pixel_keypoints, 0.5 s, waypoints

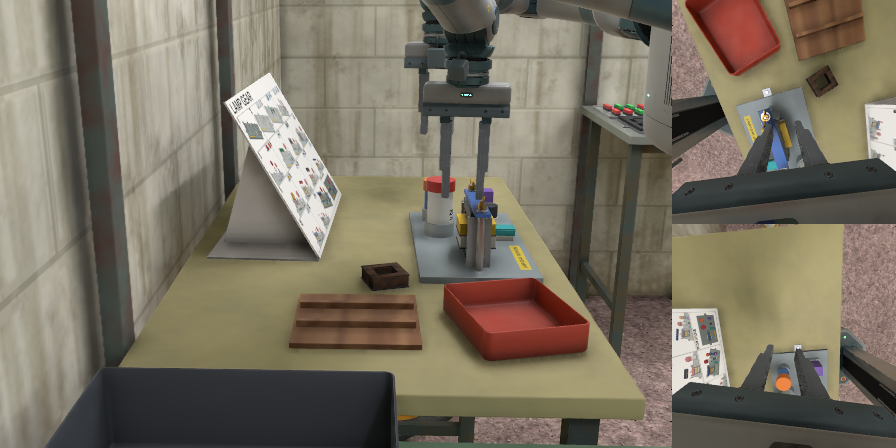R 200 -190 1605, 0 96 29, 96 8 -26, 39. L 198 -53 1270, 0 96 29, -98 -5 17, 41. Base. Camera 454, 0 -96 -29

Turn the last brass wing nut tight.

R601265499 L644341470618457468661458474 B500500500
